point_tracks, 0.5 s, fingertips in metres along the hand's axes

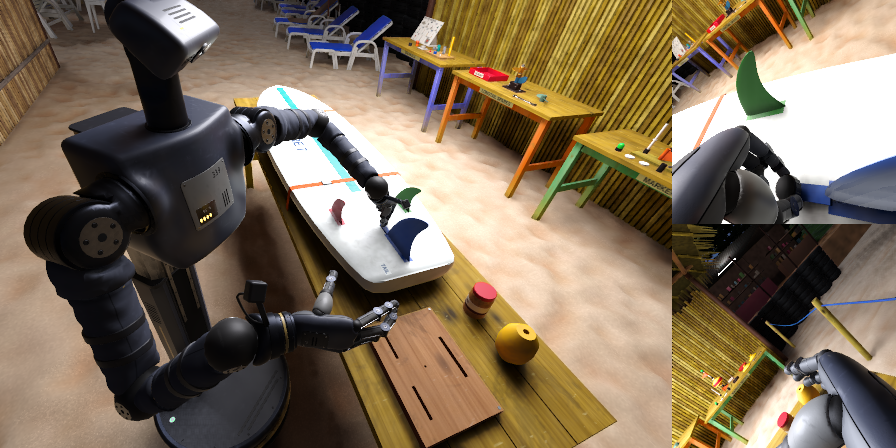R 43 116 560, 52 -43 74, 84 40 -35, 96, tips 15 -12 123, 21 106 124, 4 106 125, -13 107 122, -28 104 102. L 183 -11 1218, -9 76 64, -57 49 -66, 9, tips 17 -30 124, 15 -65 125, 7 -44 65, -9 -41 58, -21 -40 52. Base. Camera 895, 9 -76 -64
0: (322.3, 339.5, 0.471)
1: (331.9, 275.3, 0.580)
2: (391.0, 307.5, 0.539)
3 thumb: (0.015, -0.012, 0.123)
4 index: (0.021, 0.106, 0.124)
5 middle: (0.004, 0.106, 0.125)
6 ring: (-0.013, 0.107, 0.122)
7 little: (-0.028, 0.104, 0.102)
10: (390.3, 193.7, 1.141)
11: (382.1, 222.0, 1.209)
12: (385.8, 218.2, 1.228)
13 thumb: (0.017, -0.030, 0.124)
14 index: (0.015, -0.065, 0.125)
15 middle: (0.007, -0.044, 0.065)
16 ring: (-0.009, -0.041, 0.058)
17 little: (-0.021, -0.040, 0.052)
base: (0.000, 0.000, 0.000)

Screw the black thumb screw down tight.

0: (321.8, 339.4, 0.471)
1: (331.5, 275.1, 0.580)
2: (390.6, 307.4, 0.539)
10: (390.2, 193.3, 1.142)
11: (381.8, 220.6, 1.214)
12: (385.9, 219.1, 1.223)
13 thumb: (0.019, -0.070, 0.104)
14 index: (0.024, -0.022, 0.100)
15 middle: (0.007, -0.045, 0.063)
16 ring: (-0.010, -0.042, 0.056)
17 little: (-0.021, -0.041, 0.051)
